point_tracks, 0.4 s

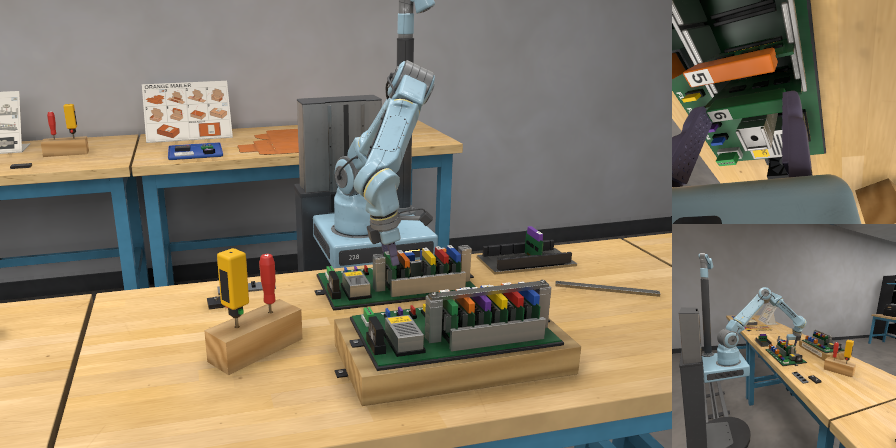R 134 81 1528, 23 89 40, 22 35 -91, 63. Base. Camera 686, -2 -94 -33
0: (382.4, 211.8, 1.481)
1: (387.8, 251.2, 1.566)
2: (398.4, 265.4, 1.491)
base: (0.000, 0.000, 0.000)

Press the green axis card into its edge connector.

0: (382.5, 211.6, 1.481)
1: (388.4, 251.9, 1.562)
2: (397.8, 264.5, 1.495)
